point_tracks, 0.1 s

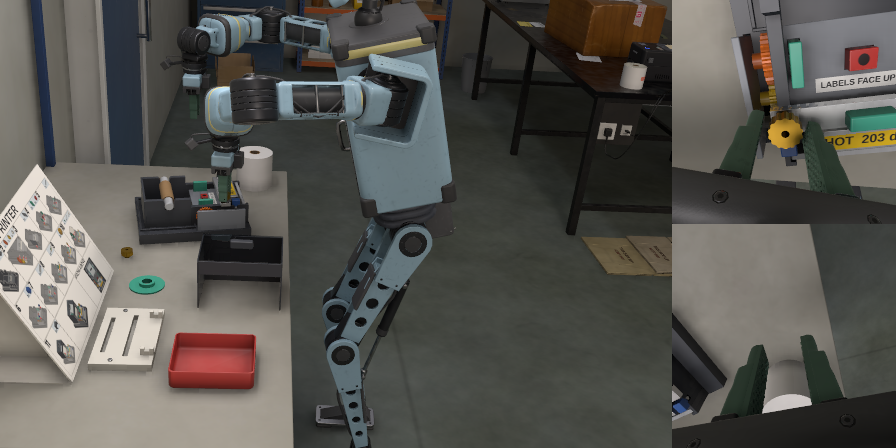R -408 -321 2323, -7 89 44, 0 -44 90, 30. L -282 -78 2044, -7 90 43, 8 -43 90, 36. Base. Camera 959, 7 -90 -44
0: (193.2, 71.0, 2.270)
1: (192.3, 114.5, 2.300)
2: (195.0, 108.9, 2.345)
10: (224.4, 148.0, 1.993)
11: (226.1, 188.2, 2.069)
12: (221.7, 196.8, 2.019)
base: (0.000, 0.000, 0.000)

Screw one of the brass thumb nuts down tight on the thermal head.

0: (193.2, 71.1, 2.270)
1: (192.3, 114.5, 2.301)
2: (195.0, 109.0, 2.345)
10: (224.2, 148.0, 1.992)
11: (220.5, 188.2, 2.067)
12: (227.3, 196.7, 2.022)
